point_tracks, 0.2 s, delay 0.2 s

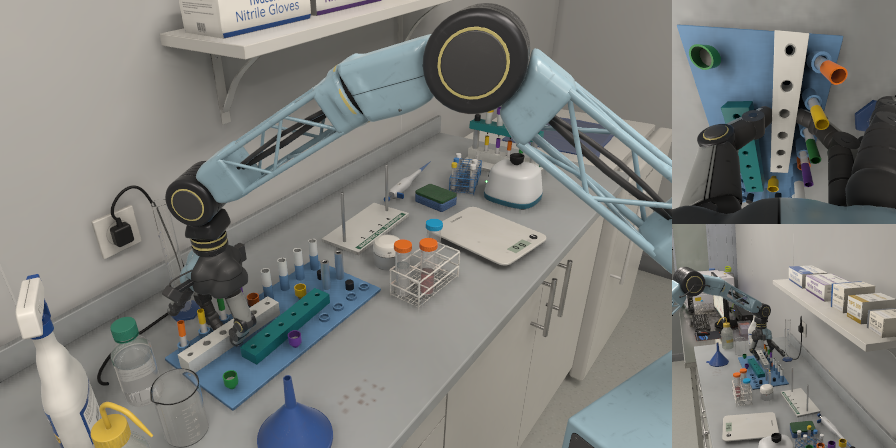R -199 192 1004, 5 87 49, -76 -28 58, 26, tips 0 -25 175, 30 119 162, 0 23 178, -30 119 162. Base. Camera 1592, -5 -87 -50
0: (215.2, 274.2, 0.944)
1: (233.9, 333.4, 0.990)
2: (217.8, 323.5, 1.017)
3: (0.000, -0.025, 0.175)
4: (0.030, 0.119, 0.162)
5: (0.000, 0.023, 0.178)
6: (-0.030, 0.119, 0.162)
base: (0.000, 0.000, 0.000)

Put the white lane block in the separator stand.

0: (214.2, 270.8, 0.941)
1: (230.3, 328.7, 0.991)
2: (219.5, 322.1, 1.009)
3: (0.000, -0.001, 0.166)
4: (0.030, 0.105, 0.172)
5: (0.000, -0.012, 0.160)
6: (-0.030, 0.106, 0.170)
